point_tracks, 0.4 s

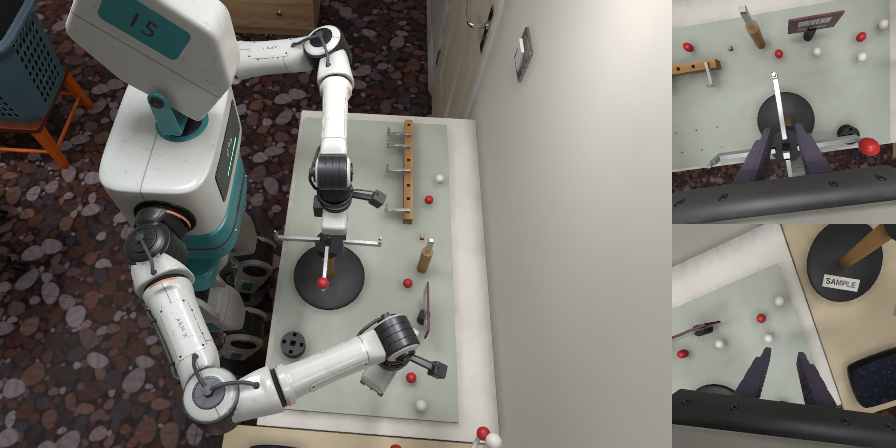R 100 314 1061, 0 50 87, -56 72 -41, 44. L 8 35 1154, 5 50 87, -8 87 -49, 39. Base. Camera 1235, 0 -50 -87
0: (388.1, 359.6, 0.957)
1: (391.2, 362.5, 1.074)
2: (375.0, 388.3, 1.048)
10: (335.9, 211.0, 1.050)
11: (337.5, 250.3, 1.140)
12: (339.4, 227.2, 1.169)
base: (0.000, 0.000, 0.000)

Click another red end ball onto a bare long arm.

0: (392.1, 358.9, 0.963)
1: (394.7, 361.8, 1.080)
2: (378.7, 387.5, 1.054)
10: (335.8, 208.5, 1.042)
11: (337.4, 249.4, 1.130)
12: (339.5, 224.2, 1.162)
